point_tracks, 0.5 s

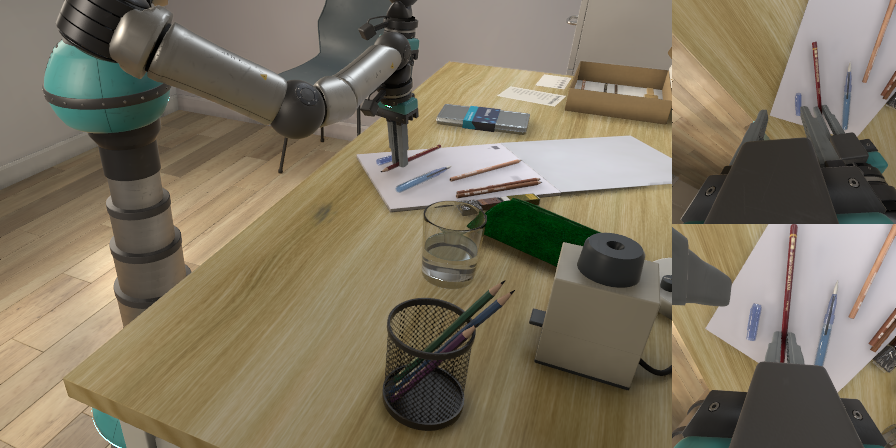R 132 -134 1174, 13 80 59, 70 35 -63, 8. L 121 -257 1210, -5 88 47, 60 40 -69, 48. Camera 504, 1 -87 -50
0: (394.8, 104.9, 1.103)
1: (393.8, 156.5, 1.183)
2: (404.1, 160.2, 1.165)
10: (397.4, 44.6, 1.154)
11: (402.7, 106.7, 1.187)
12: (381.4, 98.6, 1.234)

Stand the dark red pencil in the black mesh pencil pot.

0: (397.1, 65.7, 1.027)
1: (399.4, 126.7, 1.095)
2: (408.2, 127.9, 1.083)
10: (397.3, 44.6, 1.154)
11: (402.7, 106.6, 1.187)
12: (381.3, 98.5, 1.234)
